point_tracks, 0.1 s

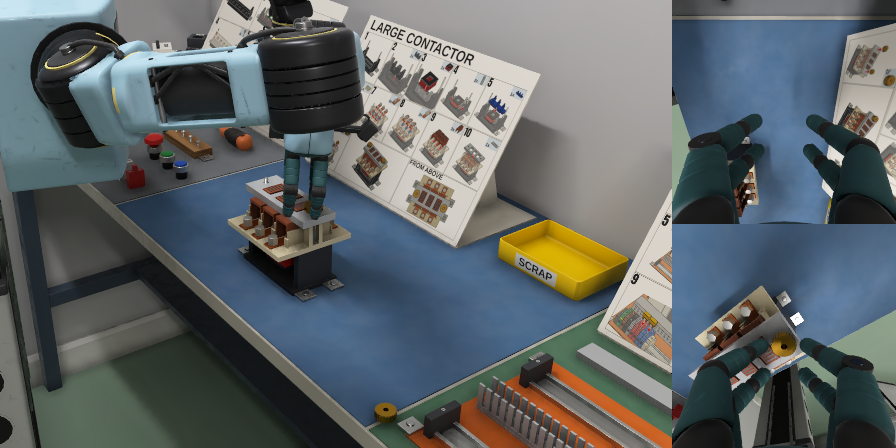R -48 -33 1216, -11 88 46, 5 47 -88, 32, tips 18 -24 131, 19 24 131, -19 23 131, -19 -23 131. L -77 -181 1453, -3 88 47, 81 -26 53, 45, tips 19 31 131, 19 -30 131, -19 -30 131, -19 30 131. Base. Camera 681, 3 -88 -47
0: (309.2, 118.8, 1.161)
1: (300.5, 191.2, 1.239)
2: (301.0, 207.5, 1.193)
3: (0.018, -0.024, 0.131)
4: (0.019, 0.024, 0.131)
5: (-0.019, 0.023, 0.131)
6: (-0.019, -0.023, 0.131)
10: (289.2, 44.3, 1.397)
11: (305.1, 111.0, 1.470)
12: (272.7, 118.4, 1.436)
13: (0.019, 0.031, 0.131)
14: (0.019, -0.030, 0.131)
15: (-0.019, -0.030, 0.131)
16: (-0.019, 0.030, 0.131)
base: (0.000, 0.000, 0.000)

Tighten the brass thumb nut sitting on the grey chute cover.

0: (310.6, 119.9, 1.156)
1: (291.7, 196.7, 1.221)
2: (316.7, 209.0, 1.189)
10: (289.3, 44.2, 1.397)
11: (305.0, 111.0, 1.470)
12: (272.9, 118.4, 1.436)
13: (0.019, 0.030, 0.131)
